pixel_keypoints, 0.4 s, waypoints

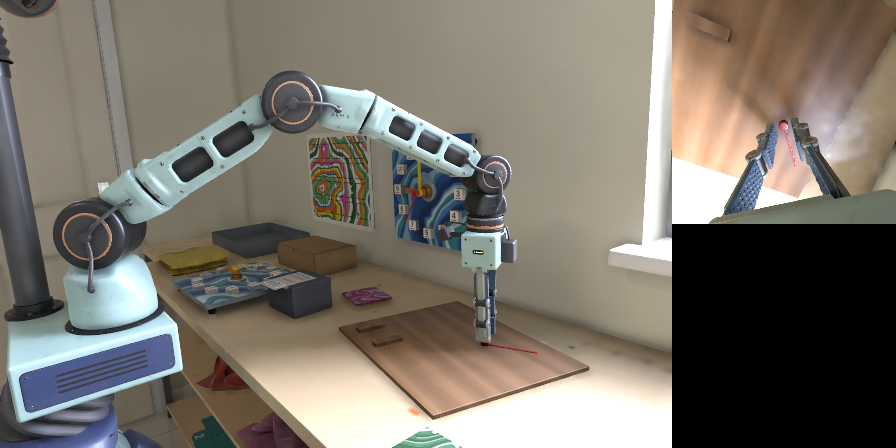R 274 188 864, 6 98 18, 51 -19 84, 27. Base. Camera 404, -7 -98 -18

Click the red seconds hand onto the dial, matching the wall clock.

R647566502644667502650652502 B500500500
